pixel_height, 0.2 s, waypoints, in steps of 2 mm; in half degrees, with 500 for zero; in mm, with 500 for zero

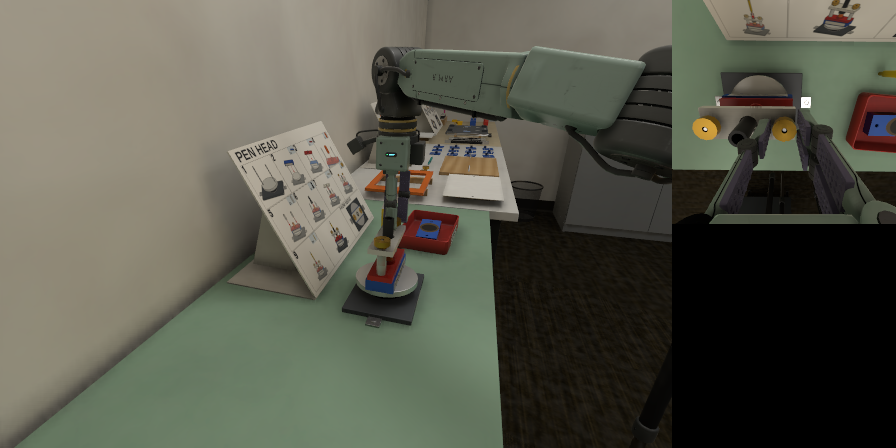R 100 245 631, 0 100 0, 34 0 94, 31. Camera 1186, -1 38 92, 100 2 0

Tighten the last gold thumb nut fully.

R393215470500441500500
